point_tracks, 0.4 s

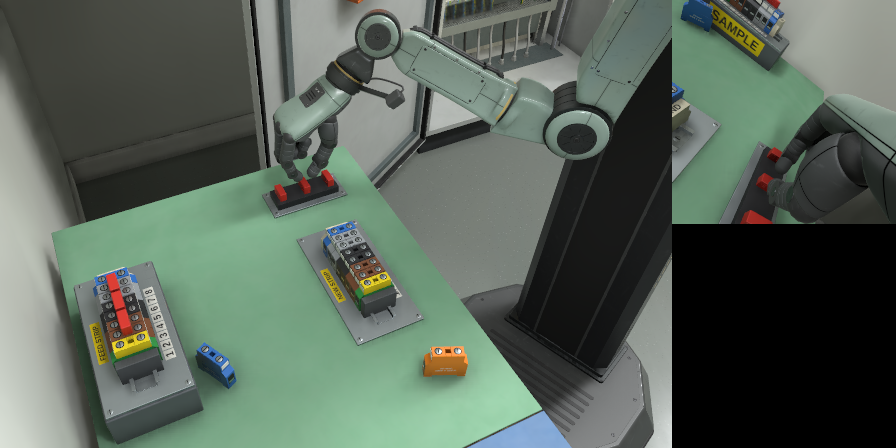R -54 -91 1114, -7 72 70, -91 23 -33, 0, tips 21 42 146, 22 70 147, 8 53 88, -13 49 78. Base. Camera 794, 0 -70 -72
0: (306.3, 112.3, 1.031)
1: (309.0, 169.0, 1.117)
2: (298.2, 171.4, 1.111)
3: (0.021, 0.042, 0.146)
4: (0.022, 0.070, 0.147)
5: (0.008, 0.053, 0.088)
6: (-0.013, 0.049, 0.078)
base: (0.000, 0.000, 0.000)

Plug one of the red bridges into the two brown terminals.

0: (307.0, 121.0, 1.043)
1: (309.5, 176.3, 1.130)
2: (297.9, 178.9, 1.123)
3: (0.020, 0.043, 0.147)
4: (0.022, 0.070, 0.148)
5: (0.008, 0.053, 0.087)
6: (-0.013, 0.048, 0.077)
